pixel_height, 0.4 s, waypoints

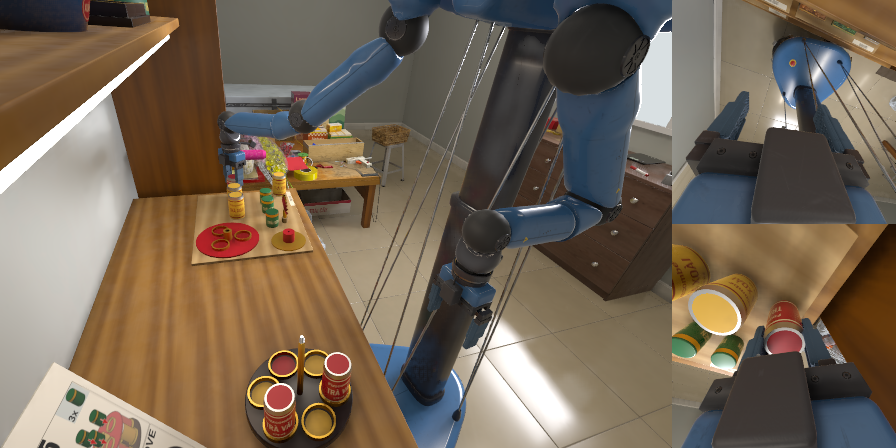R -346 566 1174, 0 100 0, -82 0 57, 49. L 278 514 477, 0 100 0, -45 0 89, 94. Base. Camera 645, 4 53 85, 100 -8 0

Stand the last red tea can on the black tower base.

R231162160502500503488 L451321131 B500500500
